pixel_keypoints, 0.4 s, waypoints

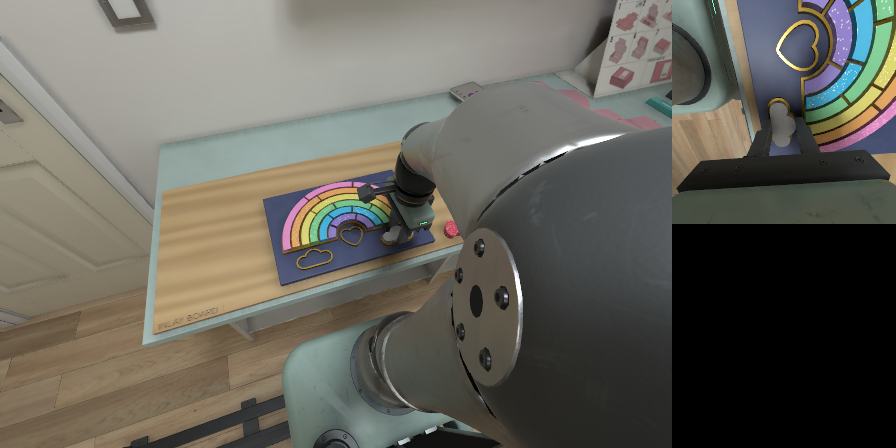R 136 15 586, 0 57 82, -30 -79 54, 33. Base. Head -17 55. Camera 1333, 0 -57 -82

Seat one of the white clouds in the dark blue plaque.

R573455501568527493555490507 B500500500 E499500
